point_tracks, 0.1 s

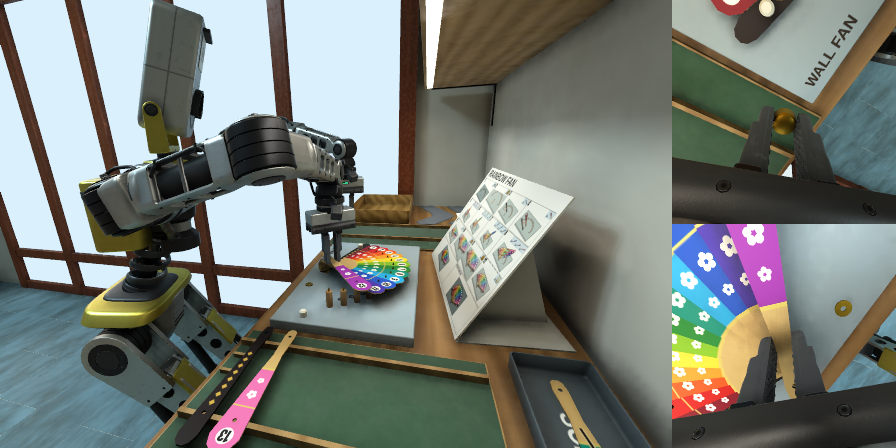R -9 82 764, 4 96 27, -91 15 -38, 15. L 35 -31 1010, 4 96 27, -100 4 0, 20. Base. Camera 1186, -4 -96 -27
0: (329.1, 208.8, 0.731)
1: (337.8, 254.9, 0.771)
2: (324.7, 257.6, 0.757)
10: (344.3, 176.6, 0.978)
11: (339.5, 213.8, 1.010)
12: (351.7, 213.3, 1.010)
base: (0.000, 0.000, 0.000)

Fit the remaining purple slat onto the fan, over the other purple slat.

0: (329.2, 210.9, 0.733)
1: (335.2, 257.4, 0.769)
2: (327.6, 259.0, 0.761)
10: (344.3, 176.6, 0.978)
11: (342.5, 213.6, 1.010)
12: (348.7, 213.4, 1.010)
